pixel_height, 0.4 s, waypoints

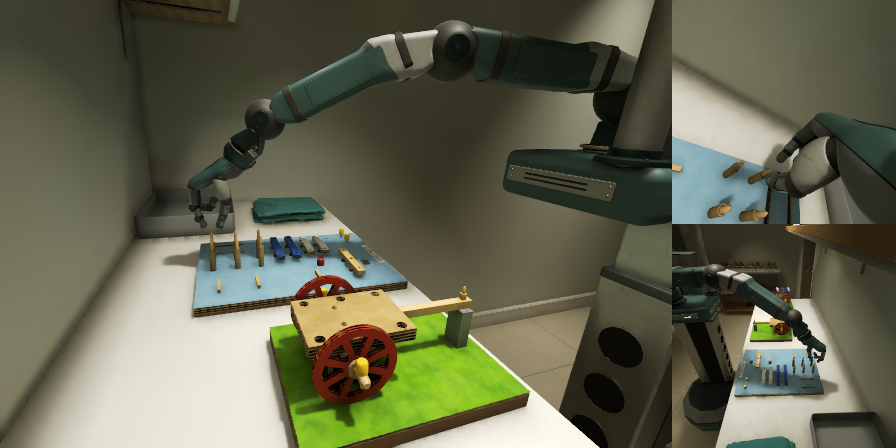R -249 218 662, 0 100 0, -100 0 4, 8, tips 15 30 125, 16 64 126, 6 43 74. Base. Camera 326, 1 30 95, 100 -5 0

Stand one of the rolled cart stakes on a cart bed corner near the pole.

R211242063500500500501t500501500i500499500m500500500 B500500500
